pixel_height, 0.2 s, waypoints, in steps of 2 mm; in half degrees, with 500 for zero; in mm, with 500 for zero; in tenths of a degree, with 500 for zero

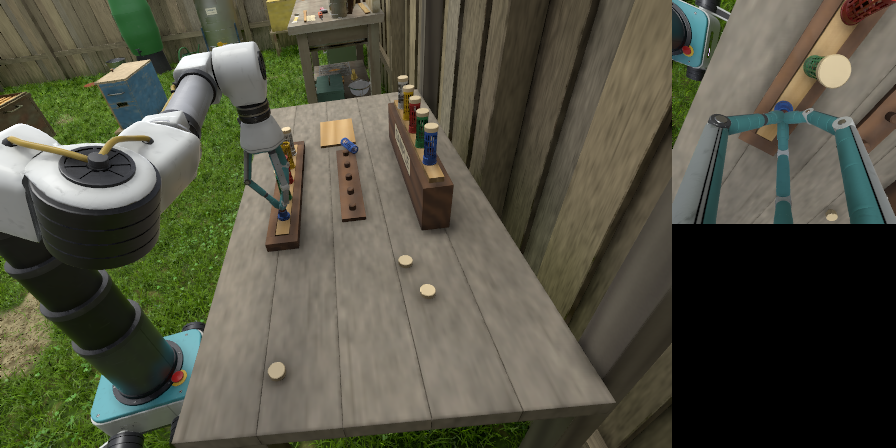R -181 453 639, 1 100 0, 100 -1 10, 0, tips 0 -5 199, 2 3 198, -7 2 199. Base. Camera 1316, -8 63 77, 99 12 0

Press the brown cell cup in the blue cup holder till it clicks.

R279203431500500501513t500490500i511504501m494505500 B500500500
